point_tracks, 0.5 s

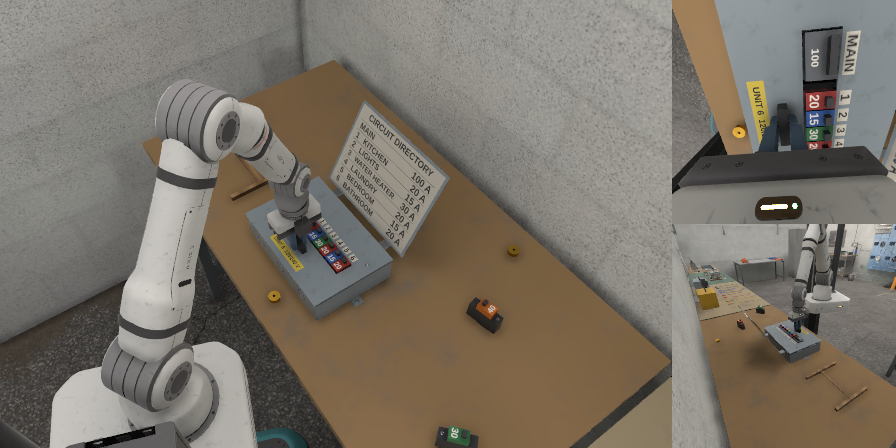R -89 42 1339, 2 61 79, 83 -45 33, 14. Base. Camera 2019, -2 -61 -79
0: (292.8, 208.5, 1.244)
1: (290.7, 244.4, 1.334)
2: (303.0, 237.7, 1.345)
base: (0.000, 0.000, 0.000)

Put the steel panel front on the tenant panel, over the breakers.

0: (292.7, 210.4, 1.249)
1: (293.5, 244.6, 1.341)
2: (300.8, 240.5, 1.348)
